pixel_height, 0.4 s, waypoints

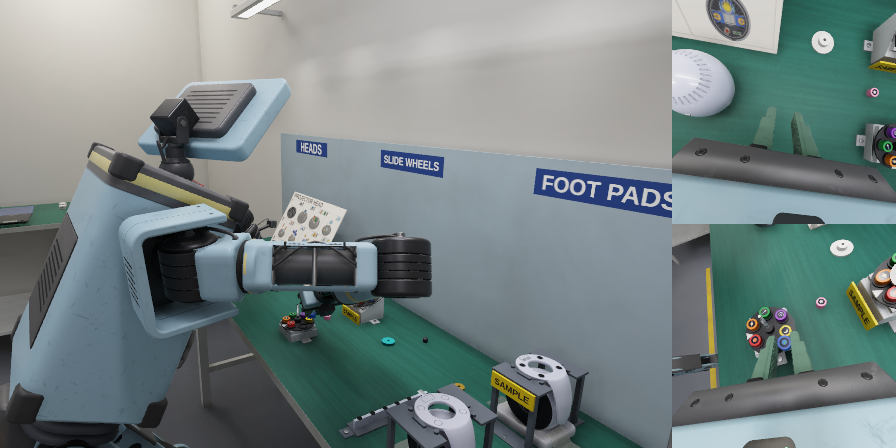R -56 498 1047, -29 71 64, 91 0 42, 19. L -195 485 1296, 45 87 21, 43 0 -90, 23. Base. Camera 578, 0 24 97, 100 -1 0

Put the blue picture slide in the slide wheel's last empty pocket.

R302312074500490501494 L272271095500500500500
